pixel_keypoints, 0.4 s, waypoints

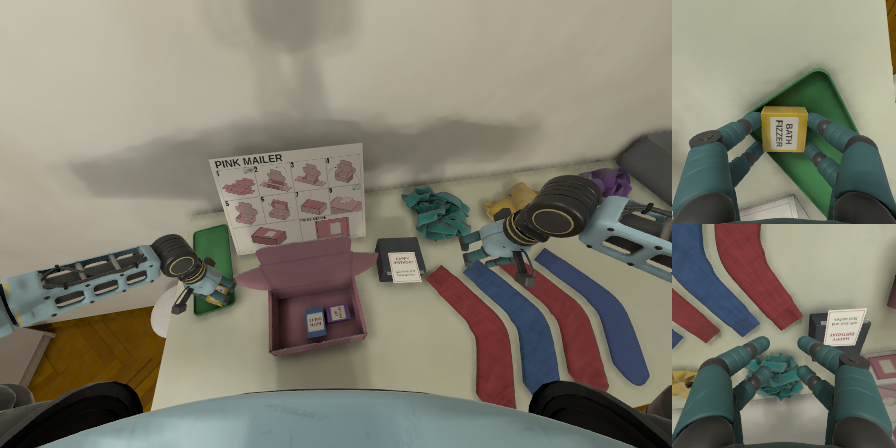R 319 70 538, 0 43 90, -100 -1 0, 28, tips 19 -22 131, 19 22 131, -19 22 131, -19 -22 131. L -330 192 670, 0 58 81, -96 -21 15, 42, tips 19 29 131, 19 -29 131, -19 -29 131, -19 29 131. Base. Head 0 54. Camera 1465, 0 -58 -81

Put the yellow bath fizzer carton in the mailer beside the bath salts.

R676514500652545500628545500i500500500m500500500r500500500 L351566412366592425382599426t500491498i500515496m500515497r500485496 B500500500
